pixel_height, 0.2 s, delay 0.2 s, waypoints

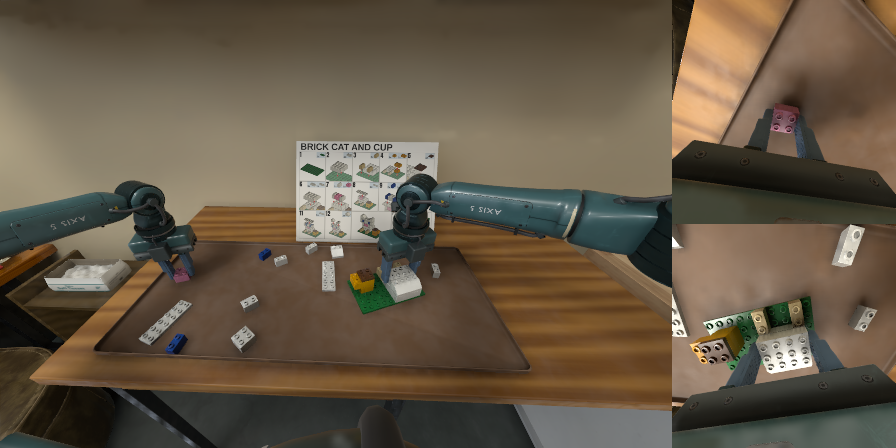R 149 396 369, 0 100 1, 95 -1 32, 63. L -387 418 394, 0 100 0, 95 0 31, 31. Base. Camera 442, 0 57 82, 100 0 0

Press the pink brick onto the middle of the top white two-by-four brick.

R398274041499499499490 L181271023500500500469 B499500500
